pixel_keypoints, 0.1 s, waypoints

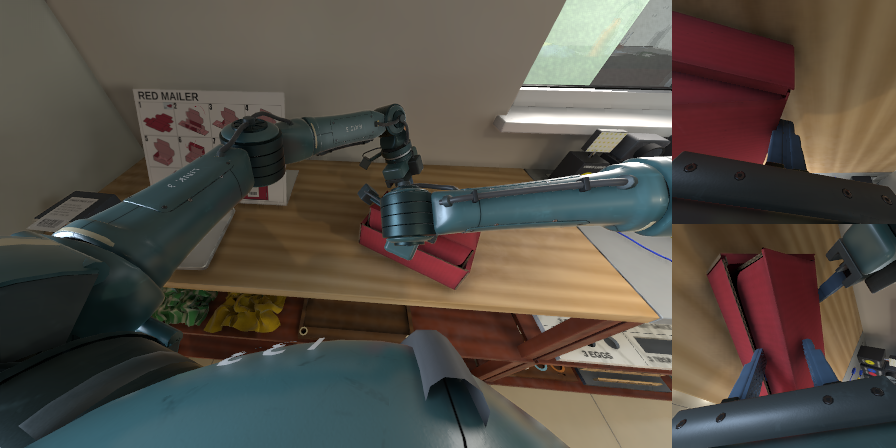R 162 10 469, 36 9 93, 39 -92 -6, 47. L 201 -67 593, 43 76 50, 51 -65 56, 0. Base. Head 21 46. Camera 447, 0 -70 -72

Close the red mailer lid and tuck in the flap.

R581472517567533478579497524 L560396502575454505571462498 B500500500 E497500
